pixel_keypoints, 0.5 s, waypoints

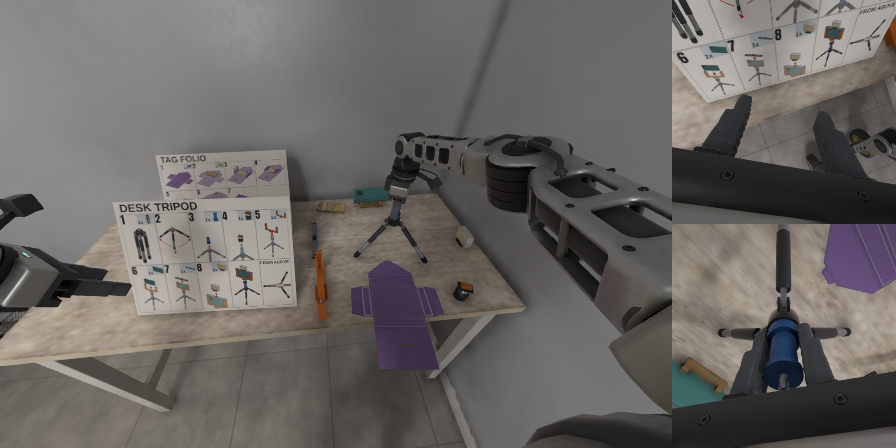R 184 -37 692, 0 75 66, -40 60 -69, 27. L -391 99 383, 21 34 92, 91 27 -31, 60. Base. Head -14 41. Camera 1339, 0 -75 -66

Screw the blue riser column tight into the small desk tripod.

R566432503563480491554486515 L162569503 B500500500
